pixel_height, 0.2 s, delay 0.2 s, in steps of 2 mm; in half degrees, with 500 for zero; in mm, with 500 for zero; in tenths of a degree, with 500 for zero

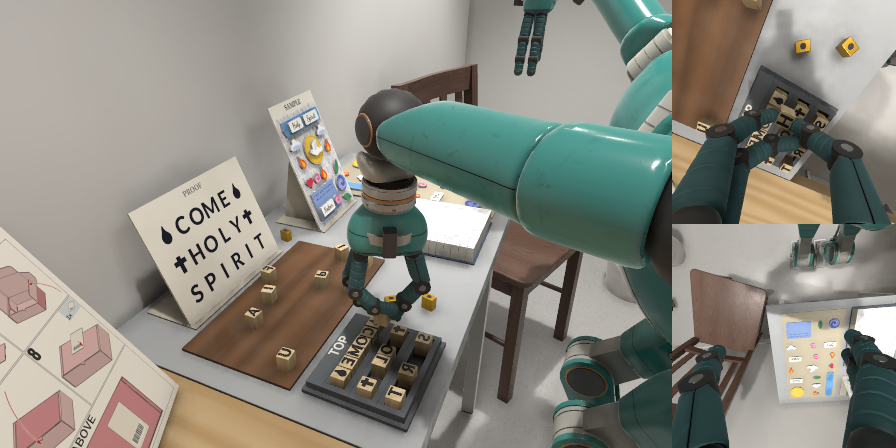R 383 180 995, 0 100 0, -47 0 -88, 126, tips 0 -75 146, 12 74 147, -12 74 147. L 42 376 474, -3 100 1, 100 3 -3, 0, tips 0 15 146, 12 -14 147, -12 10 131. Base. Camera 1223, -2 47 88, 100 4 0

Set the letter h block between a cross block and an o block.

R530060522500500500500 L392320422500504500500t500492497i500508498m500501499 B500500500
